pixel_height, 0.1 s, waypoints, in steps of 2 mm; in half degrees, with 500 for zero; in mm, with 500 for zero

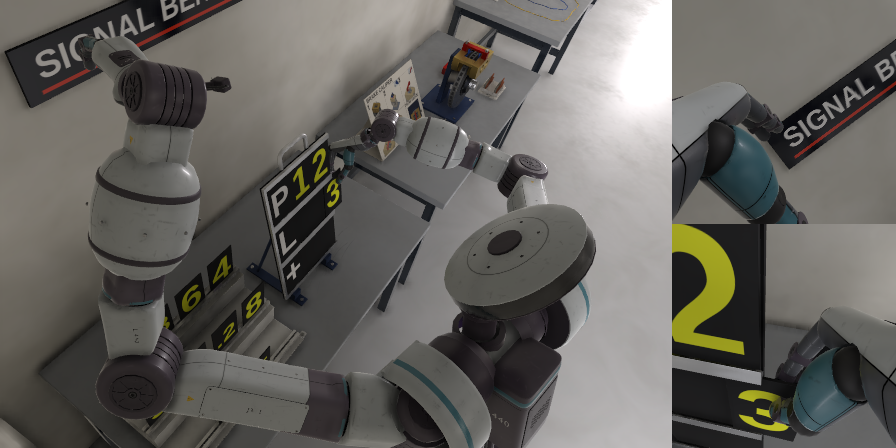R 133 1182 1179, -15 89 -43, -76 18 62, 6, tips 21 43 153, 30 69 155, 6 70 155. L -305 549 703, -34 87 36, 59 49 -64, 119, tips 21 14 152, 30 -130 154, 6 -130 154. Camera 1511, 9 77 63, 99 -11 0

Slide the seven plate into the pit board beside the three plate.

R335176164499500500521t500491500i500512500m500510500 L121094480
